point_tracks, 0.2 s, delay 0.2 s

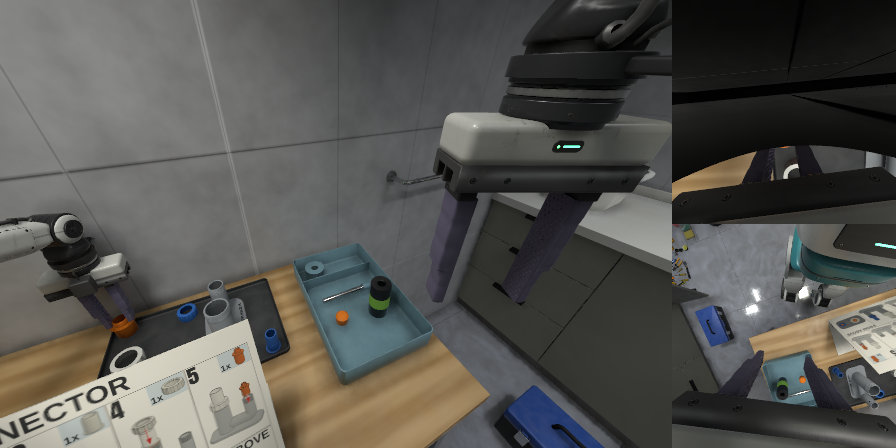R 149 66 256, 0 85 53, -100 0 0, 74. L -528 230 590, 0 85 53, 86 -27 43, 30. Base. Camera 566, 0 -85 -53
0: (522.1, 177.9, 0.193)
1: (519.5, 285.2, 0.256)
2: (431.2, 285.2, 0.256)
10: (92.1, 282.0, 0.527)
11: (130.9, 313.0, 0.601)
12: (105.1, 322.0, 0.579)
base: (0.000, 0.000, 0.000)

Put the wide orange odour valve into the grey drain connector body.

0: (489.1, 191.4, 0.220)
1: (487.9, 300.2, 0.270)
2: (403.6, 283.0, 0.278)
10: (91.7, 276.5, 0.516)
11: (130.2, 309.0, 0.590)
12: (105.9, 317.4, 0.569)
